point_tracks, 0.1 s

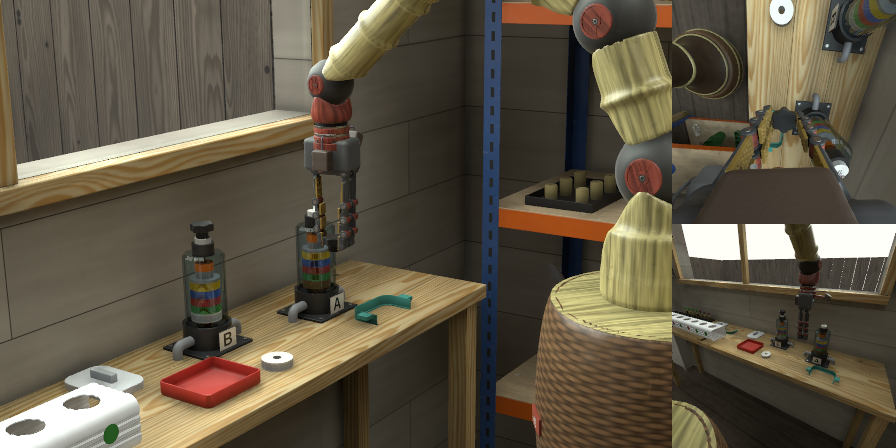R -4 20 1971, 2 97 26, -88 -11 46, 36. Base. Camera 695, -2 -97 -25
0: (331.6, 169.4, 1.940)
1: (346.7, 235.9, 1.958)
2: (319.4, 232.5, 1.984)
base: (0.000, 0.000, 0.000)

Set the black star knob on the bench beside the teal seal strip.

0: (337.3, 206.8, 1.931)
1: (349.0, 273.6, 1.947)
2: (327.9, 269.3, 1.975)
